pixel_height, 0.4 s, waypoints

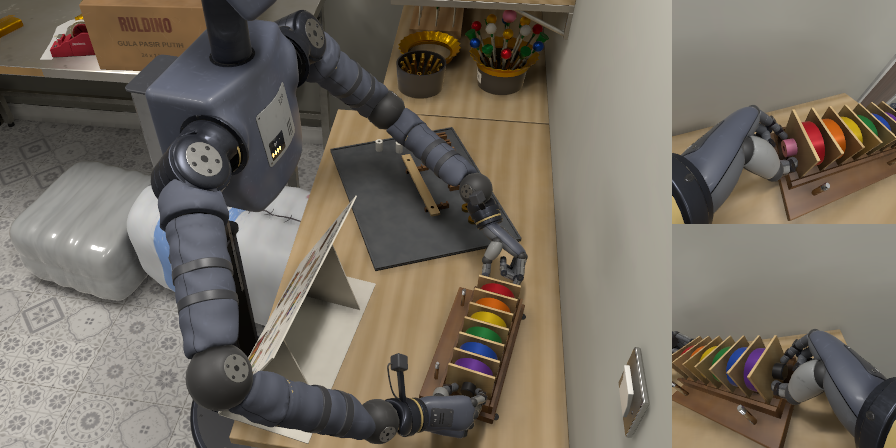R 196 1101 678, 38 58 72, 92 -13 -38, 18, tips 14 24 124, 16 70 125, 7 44 70, -9 40 63, -21 39 57. L 304 1103 931, -29 69 -66, -92 -1 39, 20, tips 15 -22 124, 15 -71 126, 7 -44 71, -10 -40 64, -22 -39 57. Base. Camera 1170, -3 69 72, 100 4 0

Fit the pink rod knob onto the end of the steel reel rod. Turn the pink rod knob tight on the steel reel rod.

R466390068491501479482t501507499i500493499m499500504r499500504l500500503 L499286066519501543480t500493499i500509498m500500504r501501503l500500502 B500500500
